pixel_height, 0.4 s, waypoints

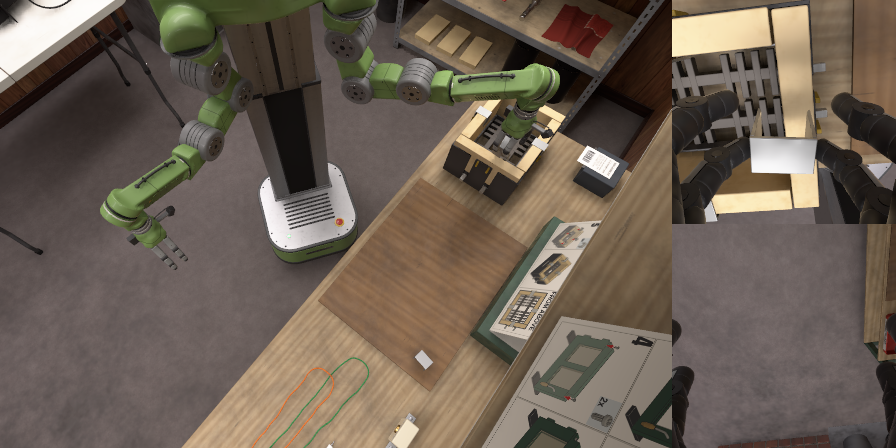R -540 1149 437, 0 100 0, 69 0 -72, 126, tips 18 -74 147, 18 74 147, -18 74 147, -18 -74 147. L 481 1059 704, 7 100 -4, -73 3 -68, 58, tips 19 38 147, 18 -37 147, -18 -28 149, -18 28 149. Base. Camera 1305, -3 92 40, 100 3 0

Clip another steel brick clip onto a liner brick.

R164244156500500500500 L531125247501493498499t500500500i500500500m500511498r500489498 B500500500
